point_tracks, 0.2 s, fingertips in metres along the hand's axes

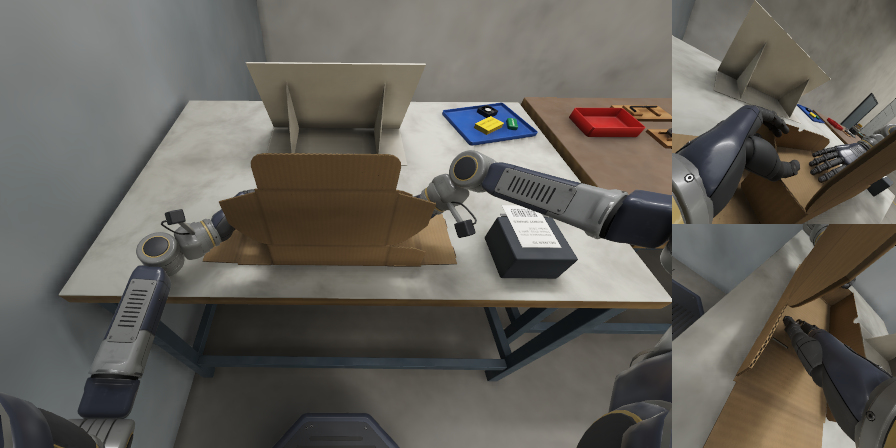R 142 48 681, 4 64 77, -100 -2 6, 30, tips 56 104 74, 27 144 97, 4 153 102, -18 145 98, -40 123 85. L -121 -25 632, 98 11 19, 0 86 -51, 47, tips 17 -18 125, 23 -79 125, 7 -81 124, -10 -41 64, -21 -40 58. Base. Head 0 50. Camera 1326, 0 -64 -77
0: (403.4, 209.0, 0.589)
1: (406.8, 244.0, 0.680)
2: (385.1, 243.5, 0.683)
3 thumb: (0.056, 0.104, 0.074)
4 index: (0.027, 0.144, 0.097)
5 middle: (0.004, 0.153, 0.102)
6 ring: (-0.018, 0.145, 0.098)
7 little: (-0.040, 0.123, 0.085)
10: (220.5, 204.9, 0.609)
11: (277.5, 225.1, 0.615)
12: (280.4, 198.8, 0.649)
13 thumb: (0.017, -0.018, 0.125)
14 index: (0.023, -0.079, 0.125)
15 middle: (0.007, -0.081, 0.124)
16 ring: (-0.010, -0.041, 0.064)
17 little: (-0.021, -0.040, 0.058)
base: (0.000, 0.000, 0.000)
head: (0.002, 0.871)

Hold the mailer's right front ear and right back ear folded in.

0: (401.1, 212.0, 0.596)
1: (404.8, 246.4, 0.685)
2: (389.7, 246.6, 0.689)
5 middle: (0.005, 0.133, 0.119)
10: (222.6, 205.5, 0.613)
11: (278.6, 224.5, 0.617)
12: (282.0, 203.6, 0.646)
13 thumb: (0.016, -0.026, 0.123)
14 index: (0.023, -0.078, 0.125)
15 middle: (0.006, -0.079, 0.124)
16 ring: (-0.010, -0.041, 0.061)
17 little: (-0.021, -0.039, 0.057)
